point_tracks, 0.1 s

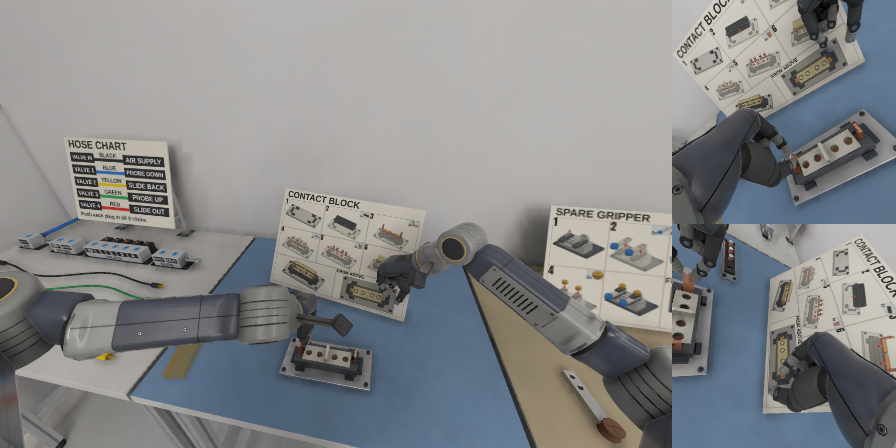R 134 177 619, 0 86 52, -73 -36 59, 8, tips 15 30 125, 15 63 126, 7 44 74, -10 40 66, -21 39 59. L -60 235 541, 1 84 54, -17 53 -83, 1, tips 15 -34 124, 16 -56 126, 6 -45 64, -10 -41 57, -22 -42 51. Base. Camera 574, 0 -86 -52
0: (395.8, 256.6, 0.557)
1: (394.6, 298.1, 0.611)
2: (384.7, 292.0, 0.627)
3: (0.015, 0.030, 0.125)
4: (0.015, 0.063, 0.126)
5: (0.007, 0.044, 0.074)
6: (-0.010, 0.040, 0.066)
7: (-0.021, 0.039, 0.059)
10: (302.8, 293.9, 0.476)
11: (305.7, 336.8, 0.532)
12: (308.3, 328.0, 0.550)
13: (0.015, -0.034, 0.124)
14: (0.016, -0.056, 0.126)
15: (0.006, -0.045, 0.064)
16: (-0.010, -0.041, 0.057)
17: (-0.022, -0.042, 0.051)
base: (0.000, 0.000, 0.000)

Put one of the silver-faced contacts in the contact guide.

0: (395.4, 256.5, 0.559)
1: (394.1, 297.8, 0.612)
2: (384.5, 291.9, 0.629)
10: (303.0, 304.5, 0.489)
11: (305.9, 345.3, 0.545)
12: (308.4, 336.8, 0.562)
13: (0.016, -0.045, 0.121)
14: (0.018, -0.045, 0.122)
15: (0.006, -0.044, 0.063)
17: (-0.022, -0.042, 0.050)
